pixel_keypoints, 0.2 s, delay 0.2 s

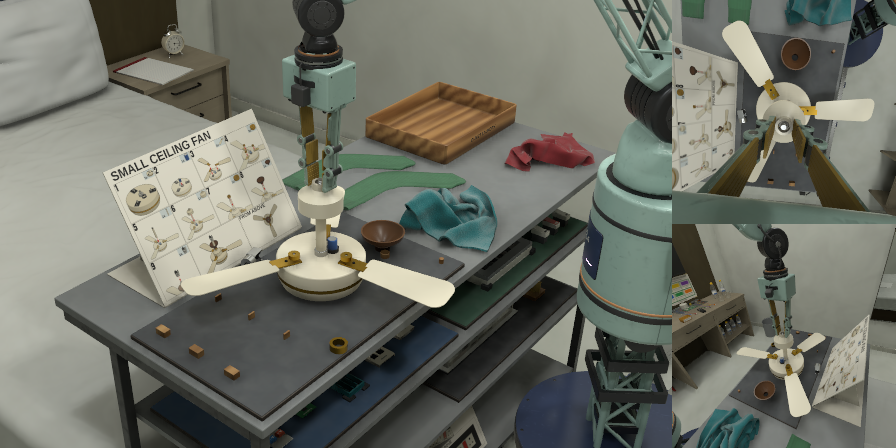R -31 -96 1764, 0 86 51, 75 34 -57, 34. Base. Camera 1885, 0 -86 -51

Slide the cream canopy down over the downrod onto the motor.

R483348502476425499492435504 B500500500
